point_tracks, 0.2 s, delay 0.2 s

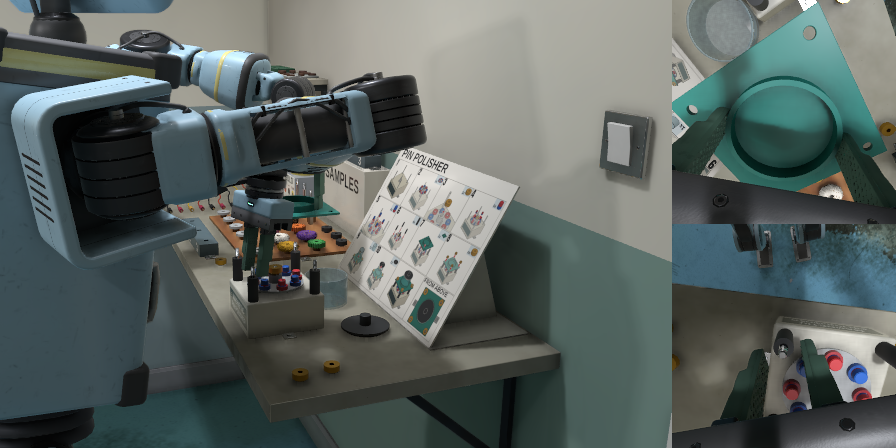R -136 71 1238, -13 98 16, -66 -21 72, 30. L -82 -47 1467, 0 96 28, -91 -11 39, 92. Base. Camera 529, 1 -96 -27
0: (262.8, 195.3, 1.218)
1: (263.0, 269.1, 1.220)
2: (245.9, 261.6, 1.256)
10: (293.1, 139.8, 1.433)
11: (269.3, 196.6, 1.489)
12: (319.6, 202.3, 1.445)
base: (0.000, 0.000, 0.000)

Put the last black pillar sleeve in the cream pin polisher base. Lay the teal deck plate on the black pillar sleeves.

0: (270.5, 156.0, 1.149)
1: (273.1, 234.3, 1.153)
2: (254.7, 227.4, 1.189)
10: (294.2, 120.5, 1.338)
11: (270.1, 182.4, 1.391)
12: (321.3, 187.5, 1.349)
